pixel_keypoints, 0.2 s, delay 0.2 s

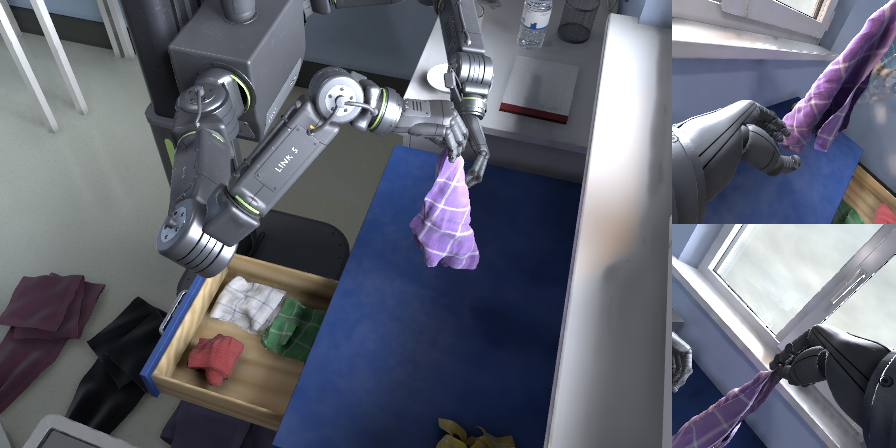R 171 -117 983, 50 56 66, 87 -31 -39, 0, tips 12 39 103, 22 40 105, 3 43 106, -10 38 102, -23 40 92. L 206 -88 1199, -61 79 10, -71 -60 37, 29, tips 13 -19 104, 18 -60 105, 3 -61 105, -11 -60 102, -24 -62 92. Base. Camera 1217, -3 -64 -77

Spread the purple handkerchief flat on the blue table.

R580299500607385500619378500t503518491i494491496m501492496r500500500l500501500 L655389476597449479617477481t500501500i500499500m500500500r500500500l500500500 B500500500
